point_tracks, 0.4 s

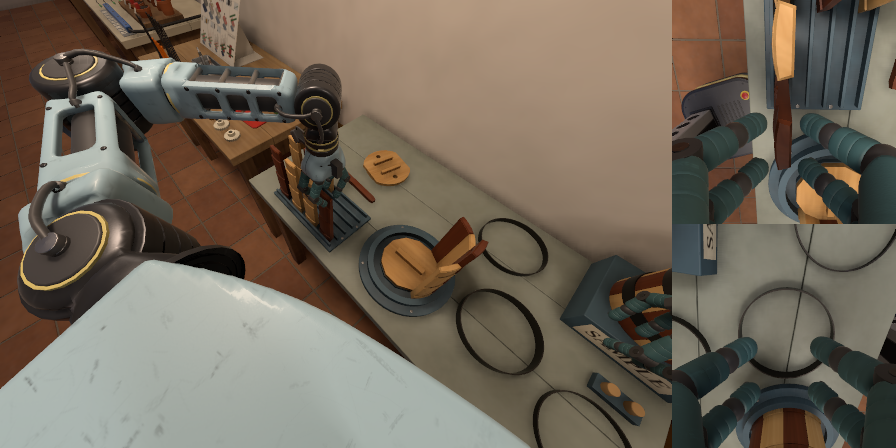R 455 174 345, 0 51 86, -63 66 -40, 35, tips 19 -26 131, 19 26 131, -19 26 131, -19 -26 131. L -25 -72 518, 0 51 86, 75 -57 34, 22, tips 18 18 131, 19 -19 131, -19 -19 131, -19 18 131. Base. Head 32 59. Camera 628, 0 -51 -86
0: (757.0, 328.1, 0.242)
1: (632.4, 321.3, 0.356)
2: (628.4, 352.4, 0.334)
3: (0.019, -0.026, 0.131)
4: (0.019, 0.026, 0.131)
5: (-0.019, 0.026, 0.131)
6: (-0.019, -0.026, 0.131)
10: (321.5, 151.2, 0.415)
11: (330.8, 187.4, 0.525)
12: (317.1, 196.8, 0.511)
13: (0.018, 0.018, 0.131)
14: (0.019, -0.019, 0.131)
15: (-0.019, -0.019, 0.131)
16: (-0.019, 0.018, 0.131)
base: (0.000, 0.000, 0.000)
head: (0.551, 1.035)

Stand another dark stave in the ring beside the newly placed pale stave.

0: (757.1, 328.2, 0.241)
1: (632.5, 321.3, 0.356)
2: (628.5, 352.6, 0.334)
10: (321.6, 156.8, 0.426)
11: (328.2, 192.8, 0.534)
12: (320.1, 198.4, 0.525)
13: (0.018, 0.011, 0.130)
14: (0.019, -0.008, 0.130)
15: (-0.019, -0.009, 0.130)
16: (-0.019, 0.009, 0.130)
